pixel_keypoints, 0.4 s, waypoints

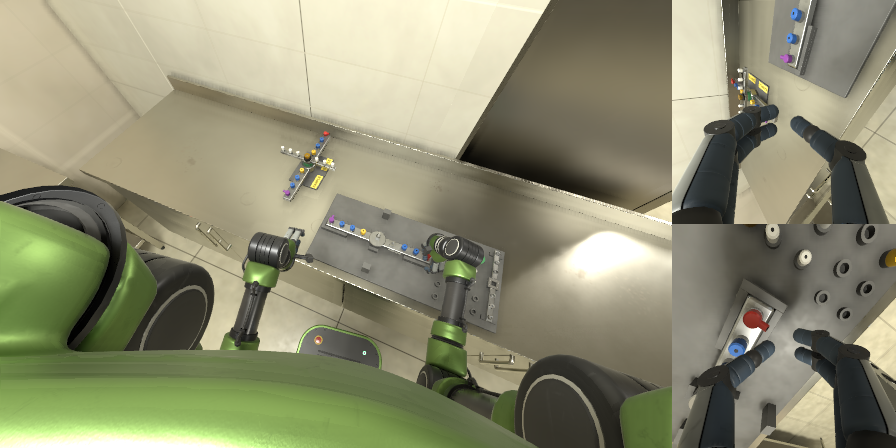R 331 139 888, 3 54 84, 24 82 -53, 20, tips 0 -19 145, 12 18 146, -12 19 146. L -124 47 803, 19 -35 92, -16 91 38, 13, tips 0 16 145, 12 -14 146, -12 -14 146. Base. Camera 941, 0 -48 -88

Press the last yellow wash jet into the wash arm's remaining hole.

R644599447624604458630625450t500498501i500501500m500501501 L447545500461529503462511498t500500500i500500500m500500500 B500500500
